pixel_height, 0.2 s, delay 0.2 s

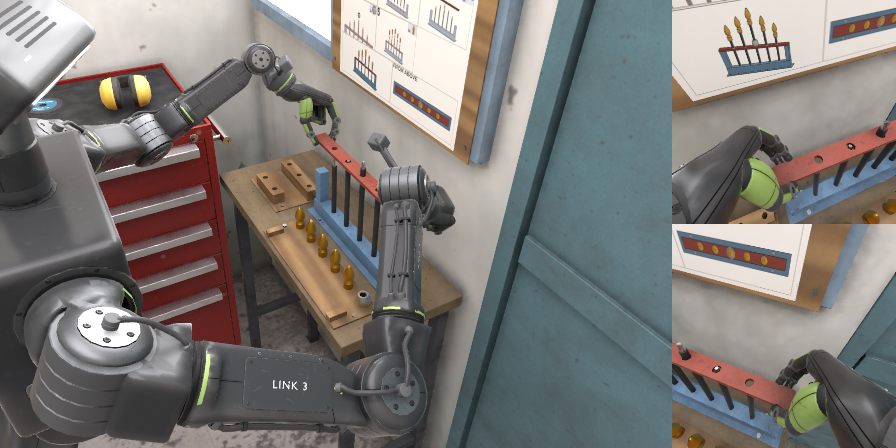R 149 608 796, -21 89 40, 88 -1 48, 25, tips 15 27 124, 24 66 126, 6 66 125, -10 43 56, -22 42 51. L -19 604 1102, 22 89 -39, -88 1 -48, 24, tips 16 -26 125, 24 -65 125, 6 -64 125, -10 -43 56, -22 -42 51. Base. Camera 818, 1 61 79, 100 -1 0

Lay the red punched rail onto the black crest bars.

R410236174500500500485t502519494i499491498m500492497r500500500l500500500 L322151176500500500485t502479494i499510497m500510496r500500500l500500500 B500500500
